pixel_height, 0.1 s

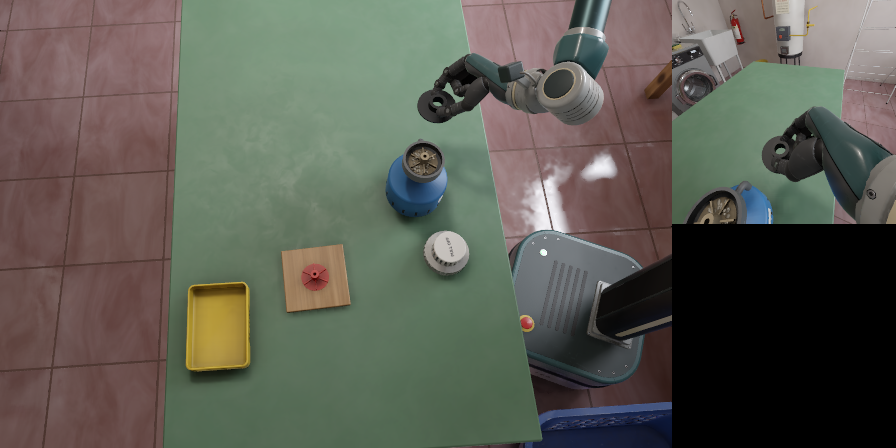R 177 785 518, -64 76 -10, -15 1 99, 13, tips 15 27 124, 15 66 125, 6 44 68, -10 41 61, -22 40 55. Base. Camera 915, 0 94 35, 100 0 0

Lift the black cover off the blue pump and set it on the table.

R435115079501500500487t500503499i500497499m500500500r500500501l500500500 B500500500
